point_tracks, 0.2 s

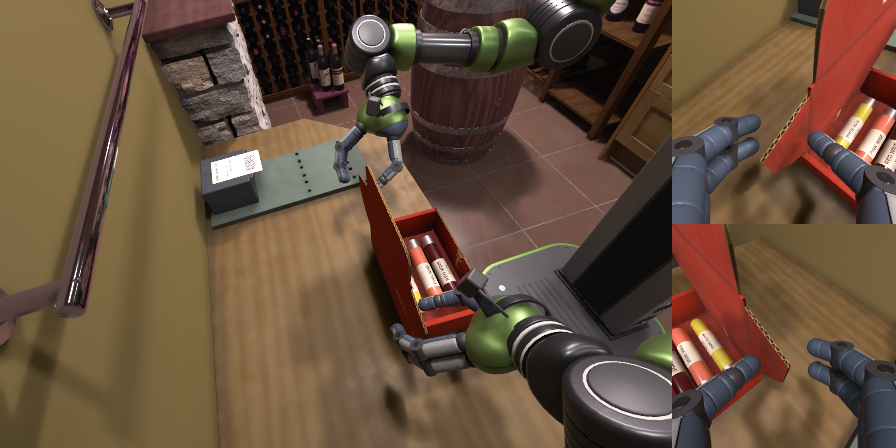R 44 -80 607, -34 93 13, -91 -36 21, 41, tips 0 -30 145, 12 29 146, -12 29 146. L 107 127 440, -59 12 80, 62 -56 55, 42, tips 0 30 146, 12 -29 147, -12 -29 147. Base. Camera 1410, -12 -61 -78
0: (382.7, 114.4, 0.591)
1: (375.1, 184.6, 0.600)
2: (343.7, 173.5, 0.613)
3: (0.000, -0.030, 0.145)
4: (0.012, 0.029, 0.146)
5: (-0.012, 0.029, 0.146)
10: (508.4, 332.4, 0.344)
11: (427.9, 303.7, 0.457)
12: (404.7, 337.5, 0.423)
13: (0.000, 0.030, 0.146)
14: (0.012, -0.029, 0.147)
15: (-0.012, -0.029, 0.147)
base: (0.000, 0.000, 0.000)

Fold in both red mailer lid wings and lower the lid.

0: (387.8, 123.1, 0.581)
1: (380.3, 194.5, 0.590)
2: (347.9, 182.8, 0.602)
3: (0.000, -0.031, 0.145)
10: (502.7, 322.9, 0.353)
11: (425.1, 297.0, 0.465)
12: (402.1, 329.4, 0.431)
